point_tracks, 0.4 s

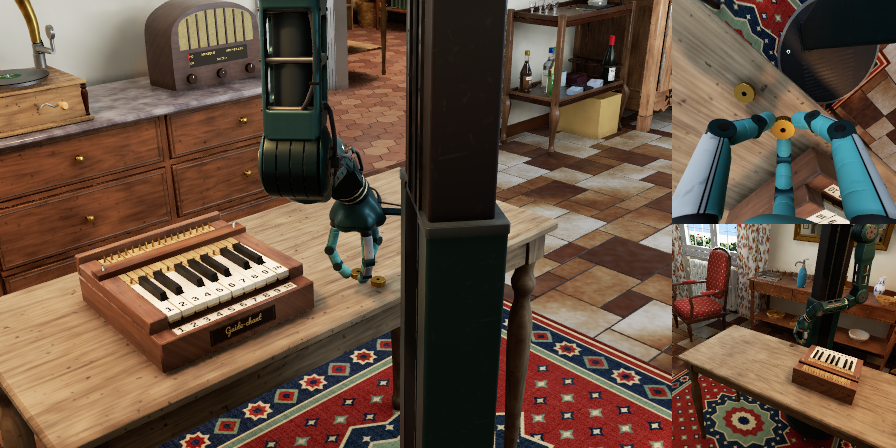R 41 85 1356, 3 91 40, -64 33 -69, 23, tips 0 -20 152, 16 9 153, -18 10 153. Base. Camera 680, -3 -92 -40
0: (356.3, 209.0, 1.308)
1: (364.8, 265.4, 1.371)
2: (350.2, 274.1, 1.341)
3: (0.000, -0.020, 0.152)
4: (0.016, 0.009, 0.153)
5: (-0.018, 0.010, 0.153)
base: (0.000, 0.000, 0.000)

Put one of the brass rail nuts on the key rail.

0: (356.4, 205.2, 1.305)
1: (362.4, 263.4, 1.363)
2: (352.8, 269.0, 1.343)
3: (0.000, -0.015, 0.151)
4: (0.010, 0.006, 0.150)
5: (-0.012, 0.007, 0.150)
